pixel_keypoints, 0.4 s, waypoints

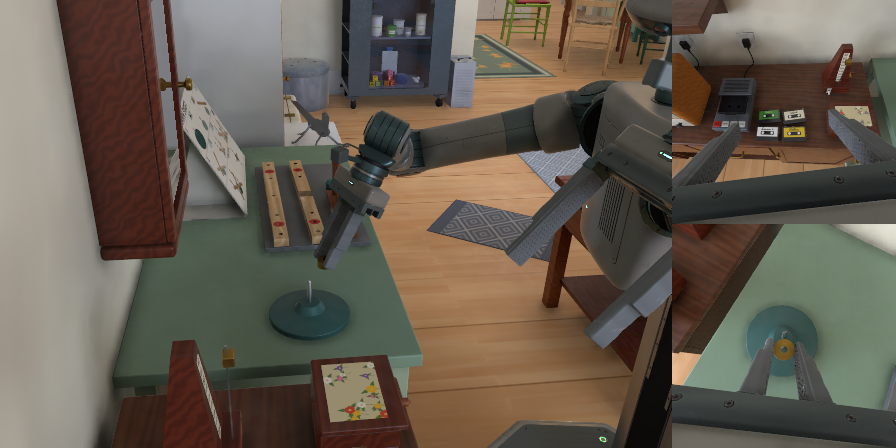R -19 64 1233, -43 88 21, -45 -41 79, 29. L 212 61 623, -67 72 18, -27 -46 84, 128. Base. Camera 743, 1 -89 -46

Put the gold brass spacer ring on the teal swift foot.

R501482496476569506472562487 L813457500680536500767662500 B500500500
